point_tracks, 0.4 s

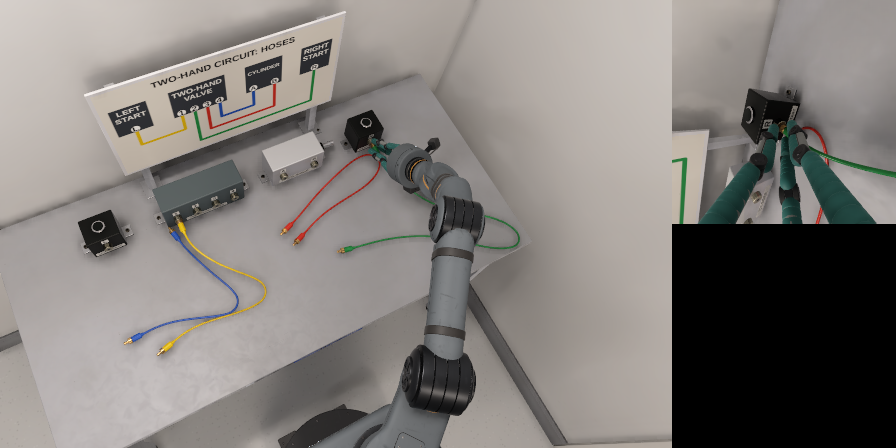R 111 -209 1490, -42 -39 82, 87 9 49, 17. Camera 1326, 11 -39 -91
0: (398.5, 159.2, 1.391)
1: (370.1, 145.4, 1.481)
2: (381.2, 147.5, 1.498)

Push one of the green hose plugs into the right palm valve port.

0: (394.7, 156.2, 1.395)
1: (368.8, 141.9, 1.486)
2: (374.9, 143.0, 1.496)
